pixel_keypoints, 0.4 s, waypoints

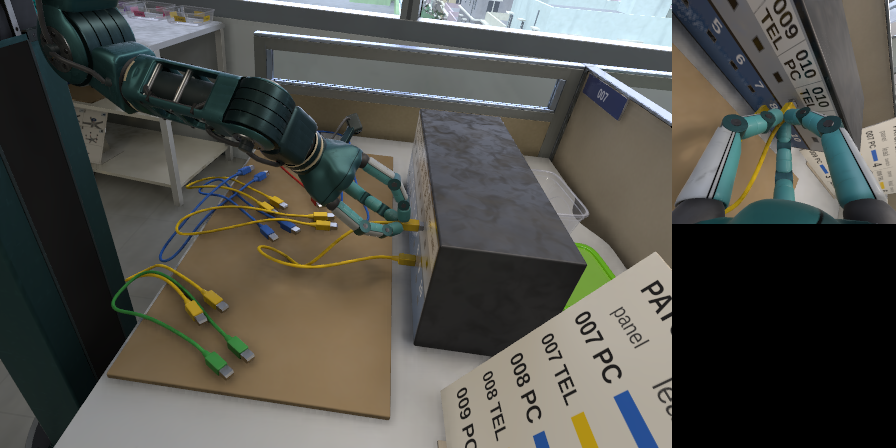R 85 -8 593, 80 55 26, 19 17 -97, 4, tips 0 -10 152, 8 5 152, -10 6 153. Base. Camera 442, 7 -82 -57

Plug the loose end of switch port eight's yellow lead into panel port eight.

R501417497565489494569492502t500513493i482490488m519489488 B500500500
